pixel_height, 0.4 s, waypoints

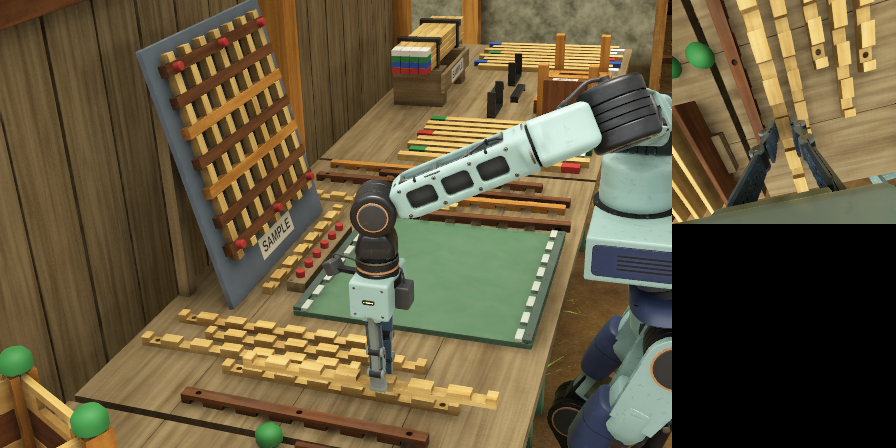R 27 797 1160, 0 100 0, 35 0 94, 21. Base. Camera 873, -2 42 91, 100 6 0

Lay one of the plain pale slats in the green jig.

R408319081500500499490 B500500500
